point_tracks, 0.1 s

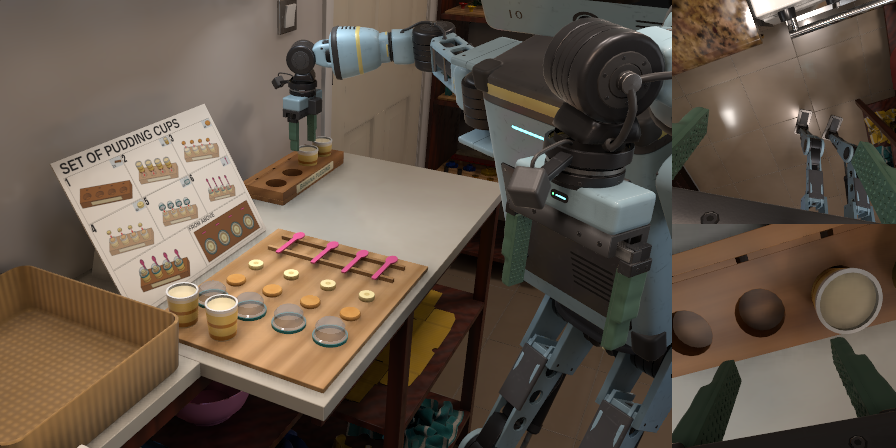R -81 -205 1791, -1 89 45, 48 -39 79, 70. L 202 68 649, -2 90 43, -51 -38 77, 110. Base. Camera 1560, 2 -90 -43
0: (301.7, 92.6, 1.738)
1: (292.8, 145.5, 1.756)
2: (311.4, 134.7, 1.826)
10: (581.8, 174.5, 0.598)
11: (509.5, 268.5, 0.700)
12: (618.9, 335.3, 0.599)
base: (0.000, 0.000, 0.000)

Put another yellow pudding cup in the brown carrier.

0: (297.6, 99.0, 1.690)
1: (288.5, 153.3, 1.707)
2: (307.9, 141.9, 1.778)
10: (581.9, 174.1, 0.598)
11: (509.4, 268.2, 0.699)
12: (618.8, 335.0, 0.599)
